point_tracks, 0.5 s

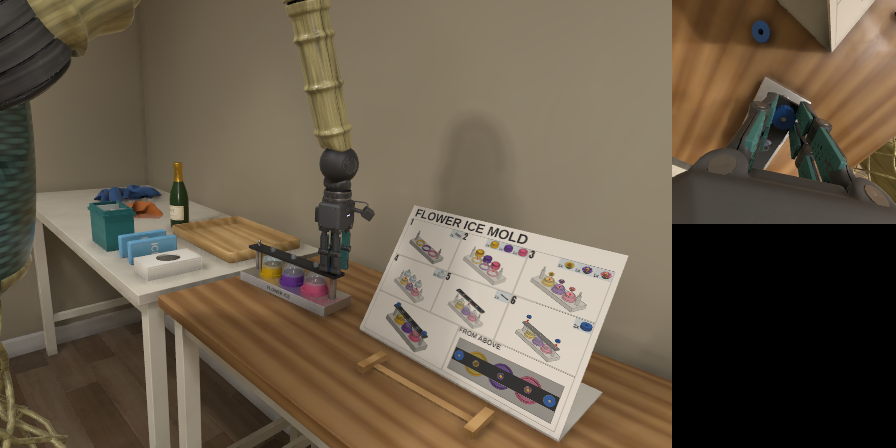R -4 90 998, -5 97 25, -47 20 -86, 27. Base. Camera 451, 6 -97 -25
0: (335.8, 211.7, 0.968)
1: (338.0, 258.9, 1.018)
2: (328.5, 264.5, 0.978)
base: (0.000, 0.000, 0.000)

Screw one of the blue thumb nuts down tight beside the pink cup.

0: (335.3, 211.8, 0.969)
1: (340.7, 261.8, 1.000)
2: (325.0, 261.6, 0.997)
